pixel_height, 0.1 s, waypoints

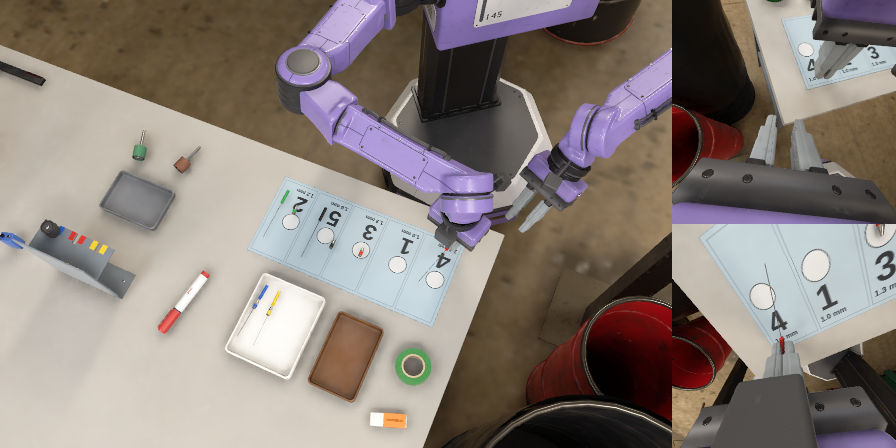R 132 1110 412, 0 100 0, -74 0 67, 4. L 252 1092 444, -46 80 -38, -64 0 77, 22. Camera 1152, -7 92 38, 100 7 0

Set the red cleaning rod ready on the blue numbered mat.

R451245014499500500496 L519217061501499501500
